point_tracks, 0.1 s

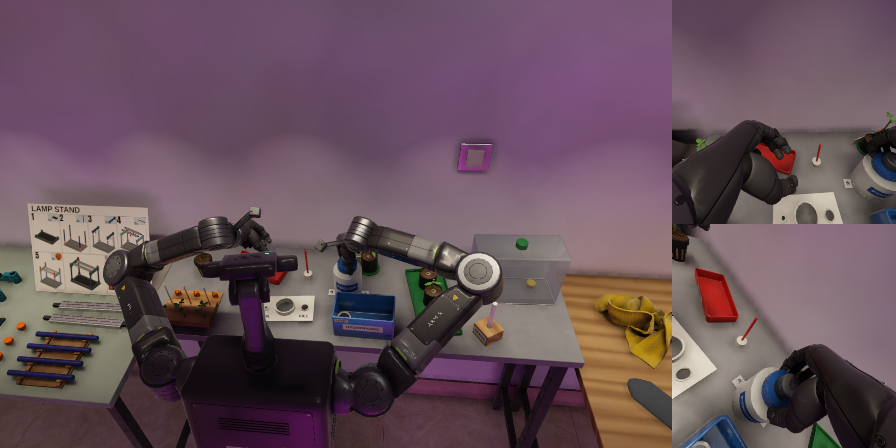R 32 114 1351, 6 77 64, -26 -61 75, 50, tips 15 14 124, 22 79 125, 4 79 126, -12 72 122, -27 74 110. L -192 62 1288, 53 57 63, 24 61 -75, 31, tips 15 -24 124, 23 -70 126, 6 -70 125, -10 -40 66, -21 -39 60. Base. Camera 1089, -5 -77 -64
0: (344.1, 231.1, 1.274)
1: (349.5, 270.5, 1.325)
2: (342.8, 254.5, 1.377)
3: (0.015, 0.014, 0.124)
4: (0.022, 0.079, 0.125)
5: (0.004, 0.079, 0.126)
6: (-0.012, 0.072, 0.122)
7: (-0.027, 0.074, 0.110)
10: (236.8, 220.7, 1.212)
11: (266.6, 251.7, 1.268)
12: (264.3, 239.7, 1.307)
13: (0.015, -0.024, 0.124)
14: (0.023, -0.070, 0.126)
15: (0.006, -0.070, 0.125)
16: (-0.010, -0.040, 0.066)
17: (-0.021, -0.039, 0.060)
base: (0.000, 0.000, 0.000)

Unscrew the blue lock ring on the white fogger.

0: (344.9, 231.1, 1.273)
1: (351.4, 267.9, 1.332)
2: (341.4, 256.8, 1.369)
3: (0.014, 0.032, 0.122)
4: (0.021, 0.067, 0.123)
5: (0.004, 0.072, 0.124)
10: (236.8, 220.6, 1.212)
11: (266.6, 251.6, 1.268)
12: (264.3, 239.6, 1.307)
14: (0.023, -0.070, 0.125)
